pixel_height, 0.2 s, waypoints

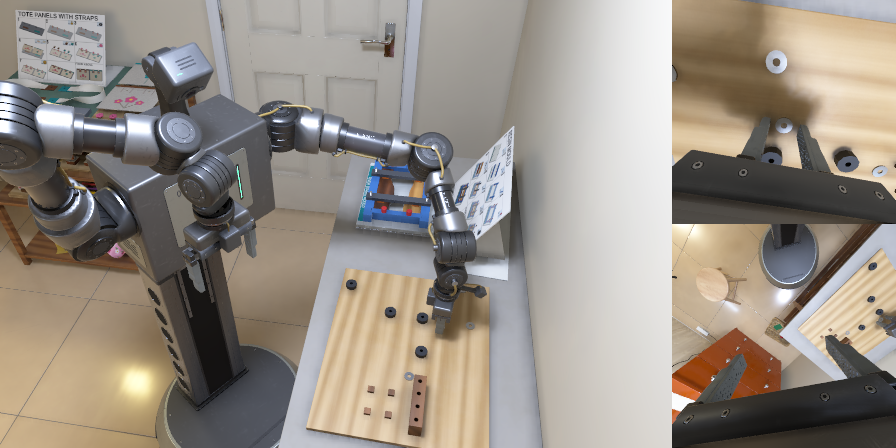R -214 787 747, 0 100 0, 70 0 71, 110. L 266 1249 974, 0 100 0, -30 0 -95, 38. Base. Camera 1282, -1 67 74, 100 1 0

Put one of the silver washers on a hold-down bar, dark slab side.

R225266494 L440323027500500500500 B500500500
